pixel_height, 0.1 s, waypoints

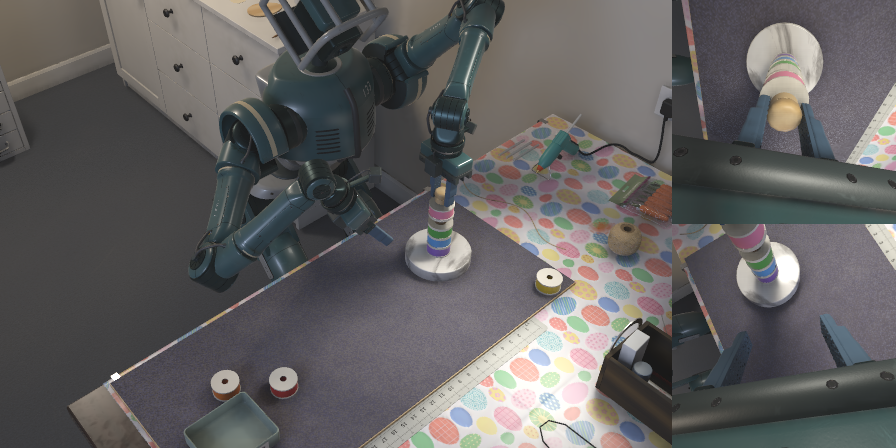R 52 1102 1198, 55 80 24, 40 0 -92, 76. L 195 1105 1293, -2 100 -1, 60 0 -80, 32. Base. Camera 1306, -2 67 74, 100 3 0

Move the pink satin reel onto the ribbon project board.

R376225204500501499500 L441194201500500500489 B500500500
